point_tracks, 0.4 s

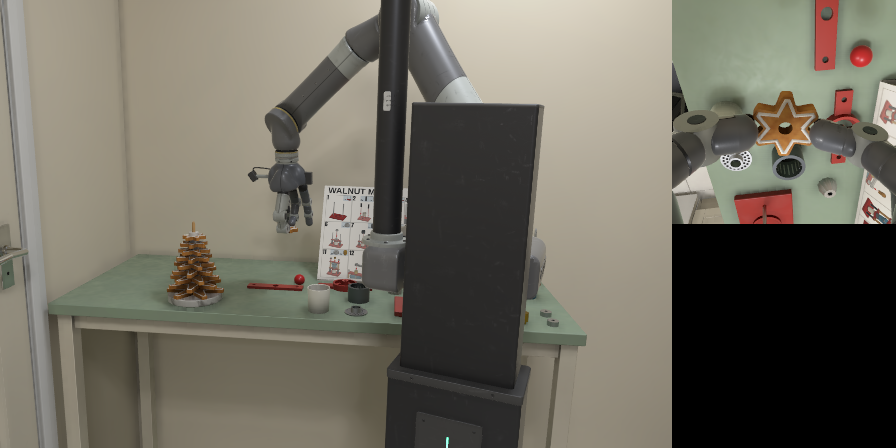R -123 11 1481, 0 96 28, 21 -28 94, 33, tips 0 -29 158, 30 96 176, 0 27 160, -30 95 176. Base. Camera 491, 2 -98 -19
0: (286.6, 182.4, 1.447)
1: (284.9, 230.3, 1.456)
2: (290.7, 224.5, 1.506)
3: (0.000, -0.029, 0.158)
4: (0.030, 0.096, 0.176)
5: (0.000, 0.027, 0.160)
6: (-0.030, 0.095, 0.176)
base: (0.000, 0.000, 0.000)

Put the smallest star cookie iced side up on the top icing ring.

0: (252.5, 171.2, 1.432)
1: (252.8, 219.0, 1.448)
2: (253.5, 214.8, 1.485)
3: (0.000, -0.026, 0.157)
4: (0.030, 0.095, 0.177)
5: (0.000, 0.021, 0.158)
6: (-0.030, 0.096, 0.176)
